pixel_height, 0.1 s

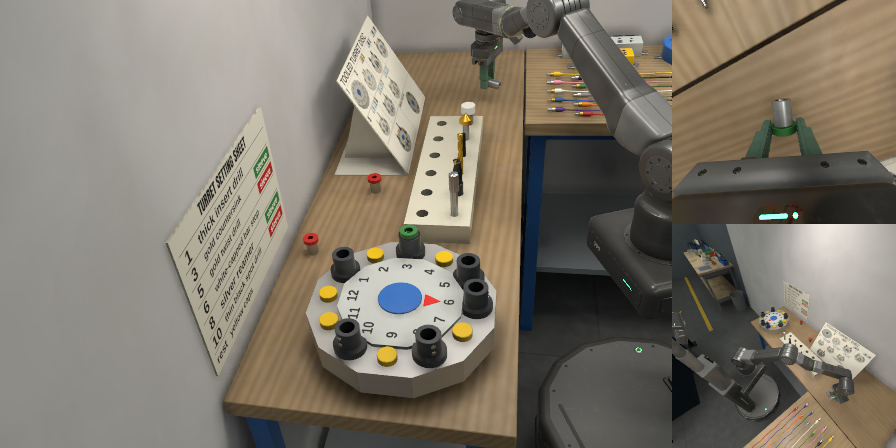R 330 842 1725, -1 100 0, -56 0 -83, 33. Base. Camera 895, -8 60 80, 99 13 0

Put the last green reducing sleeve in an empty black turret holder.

R486081055500482500485 B500500500
